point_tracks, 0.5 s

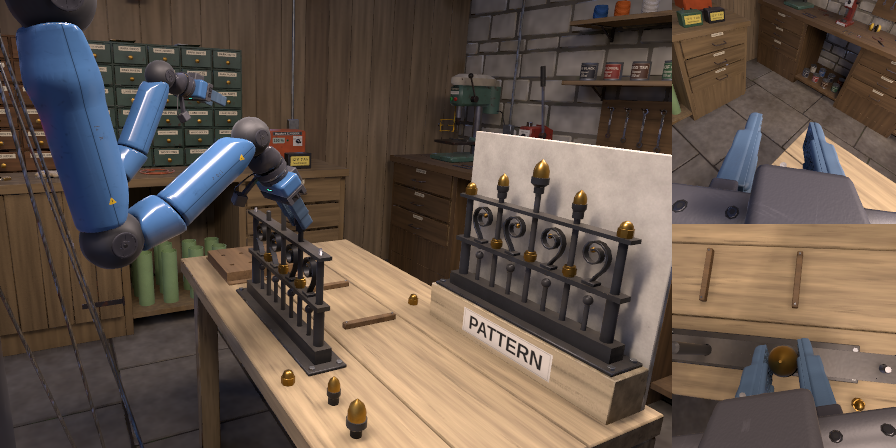R -78 -9 1134, 39 71 58, 68 21 -71, 26. L -359 -368 1550, 44 8 89, 88 15 -45, 40. Base. Camera 573, 3 -97 -25
0: (274.2, 176.6, 1.064)
1: (292.6, 216.6, 1.150)
2: (305.8, 220.9, 1.118)
10: (186.6, 86.8, 1.442)
11: (222.5, 99.9, 1.536)
12: (206.8, 99.0, 1.563)
base: (0.000, 0.000, 0.000)

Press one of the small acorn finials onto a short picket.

0: (273.8, 183.0, 1.067)
1: (295.8, 223.6, 1.145)
2: (301.7, 225.6, 1.130)
10: (186.6, 86.8, 1.442)
11: (222.5, 99.8, 1.536)
12: (206.8, 99.0, 1.563)
